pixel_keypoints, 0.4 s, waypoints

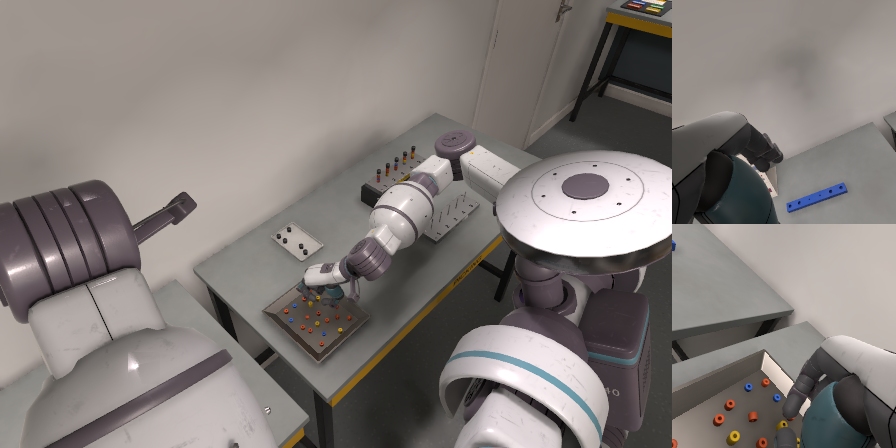R -46 217 1307, -6 69 72, -92 -31 22, 3, tips 25 41 133, 27 75 135, 8 54 93. L -271 119 539, 2 72 70, 83 38 -41, 119, tips 21 14 152, 30 -130 154, 6 -130 154. Base. Camera 1130, -2 -72 -70

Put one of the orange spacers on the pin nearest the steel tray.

R484593533485633531478628531t500500500i500500499m500500500 L222549499 B500500500
